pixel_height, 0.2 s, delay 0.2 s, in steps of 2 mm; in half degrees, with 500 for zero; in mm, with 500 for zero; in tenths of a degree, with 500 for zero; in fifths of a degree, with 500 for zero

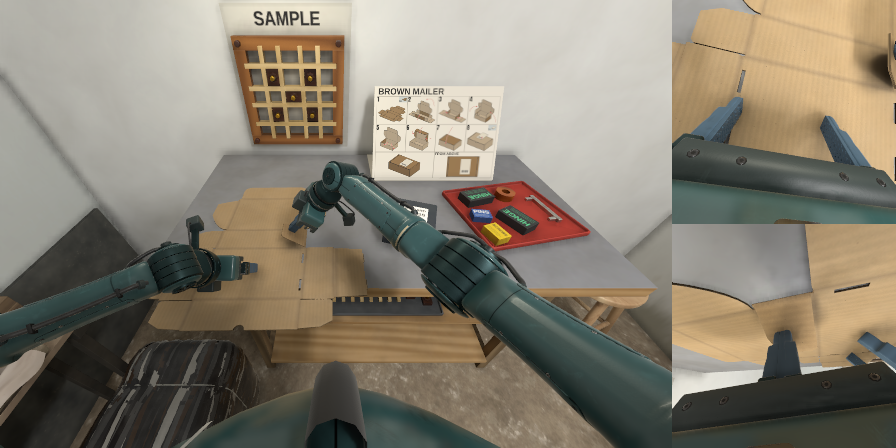R -109 460 500, -57 81 15, -8 13 -99, 0. L -245 482 384, 0 78 62, 100 0 0, 99. Base. Head 0 42. Camera 1351, 0 67 74, 100 0 0

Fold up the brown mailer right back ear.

R316218460507486503515 L230269430498500500501 B500500500
